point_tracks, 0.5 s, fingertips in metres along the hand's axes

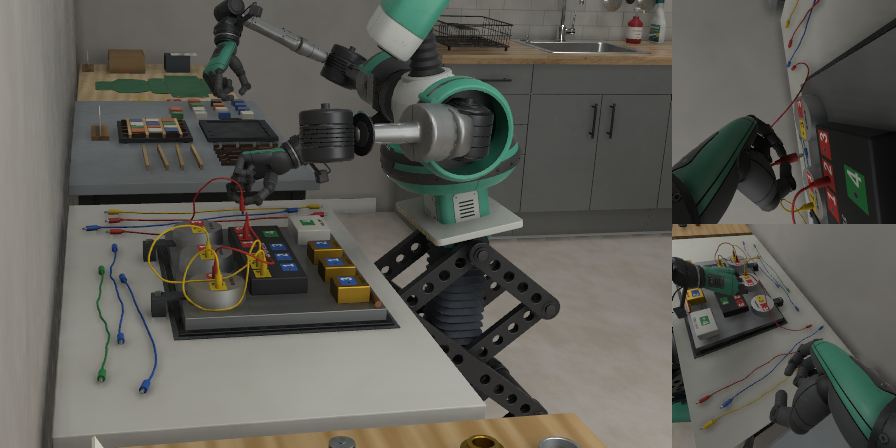R -228 -290 2378, 39 89 22, -59 43 -68, 11, tips 17 28 107, 17 66 108, 6 43 74, -10 40 66, -21 39 60. L -195 -41 2045, -42 77 -49, 88 21 -42, 1, tips 18 -34 106, 19 -56 108, 6 -45 64, -10 -42 57, -22 -42 52. Base. Camera 680, 4 -96 -29
0: (215.5, 50.6, 2.352)
1: (241.5, 96.1, 2.389)
2: (232.6, 100.8, 2.367)
3 thumb: (0.017, 0.028, 0.107)
4 index: (0.017, 0.066, 0.108)
5 middle: (0.006, 0.043, 0.074)
6 ring: (-0.010, 0.040, 0.066)
7 little: (-0.021, 0.039, 0.060)
10: (264.9, 158.6, 2.104)
11: (242.3, 203.6, 2.041)
12: (233.6, 201.5, 2.050)
13 thumb: (0.018, -0.034, 0.106)
14 index: (0.019, -0.056, 0.108)
15 middle: (0.006, -0.045, 0.064)
16 ring: (-0.010, -0.042, 0.057)
17 little: (-0.022, -0.042, 0.052)
base: (0.000, 0.000, 0.000)

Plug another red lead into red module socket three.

0: (215.5, 50.6, 2.352)
1: (241.4, 96.2, 2.389)
2: (232.6, 100.8, 2.368)
5 middle: (0.006, 0.044, 0.074)
7 little: (-0.021, 0.039, 0.059)
10: (264.9, 158.6, 2.104)
11: (242.2, 203.5, 2.041)
12: (233.8, 201.5, 2.049)
13 thumb: (0.019, -0.039, 0.104)
14 index: (0.020, -0.051, 0.106)
17 little: (-0.021, -0.041, 0.052)
